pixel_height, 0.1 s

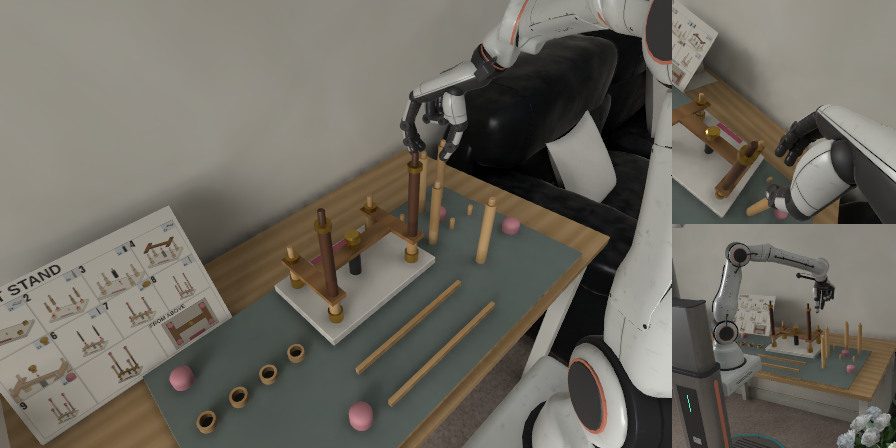R 160 462 770, -7 100 -6, -77 -1 64, 43, tips 22 34 176, 34 101 178, 9 96 177, -14 57 92, -30 56 83. Base. Camera 781, -6 65 76, 100 9 0

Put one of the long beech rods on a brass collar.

R432151303503501497499t500500501i500498500m500502500r500499502l501500502 B500500500
